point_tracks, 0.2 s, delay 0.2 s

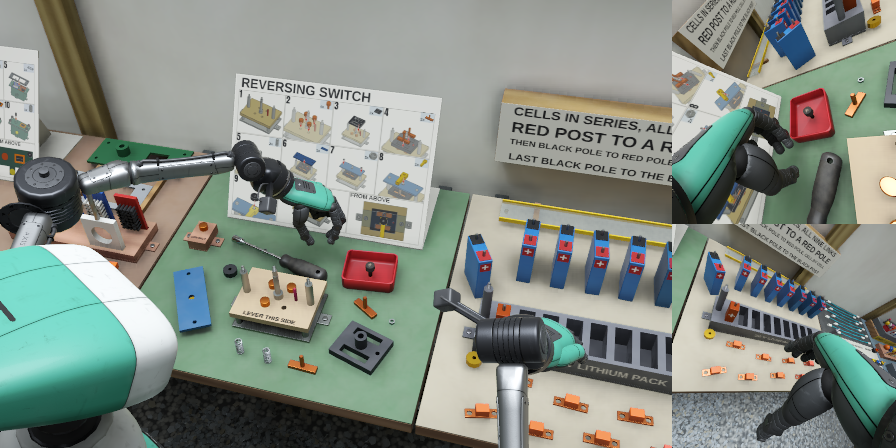R 262 205 1008, 5 72 69, 68 -53 50, 96, tips 15 -12 123, 21 106 124, 4 106 125, -13 107 122, -28 104 102. L -30 25 1421, 9 75 66, -98 19 -8, 23, tips 15 -28 125, 24 -66 125, 7 -66 125, -10 -41 66, -22 -39 59. Base. Camera 1926, -5 -72 -69
0: (540.8, 318.7, 0.925)
1: (503.9, 402.7, 0.979)
2: (551.3, 348.5, 1.037)
3: (0.015, -0.012, 0.123)
4: (0.021, 0.106, 0.124)
5: (0.004, 0.106, 0.125)
6: (-0.013, 0.107, 0.122)
7: (-0.028, 0.104, 0.102)
10: (312.2, 187.2, 1.342)
11: (308.1, 238.3, 1.419)
12: (330.2, 234.0, 1.422)
13: (0.015, -0.028, 0.125)
14: (0.024, -0.066, 0.125)
15: (0.007, -0.066, 0.125)
16: (-0.010, -0.041, 0.066)
17: (-0.022, -0.039, 0.059)
base: (0.000, 0.000, 0.000)

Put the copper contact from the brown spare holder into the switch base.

0: (541.0, 318.8, 0.925)
1: (504.1, 402.8, 0.978)
2: (551.6, 348.6, 1.037)
10: (263.6, 176.3, 1.370)
11: (262.7, 228.9, 1.443)
12: (283.4, 221.4, 1.454)
13: (0.015, -0.027, 0.124)
17: (-0.021, -0.039, 0.059)
